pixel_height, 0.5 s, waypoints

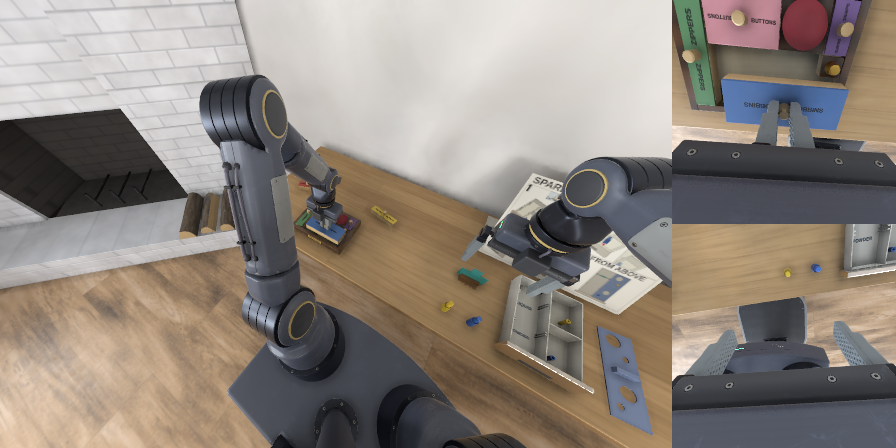R 312 403 174, 0 100 0, 80 0 -59, 110. L -37 651 458, 0 100 0, 85 0 -53, 12. Camera 737, 0 82 58, 100 0 0

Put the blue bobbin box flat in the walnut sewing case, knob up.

R498270334500500500500 L325225076500501500489
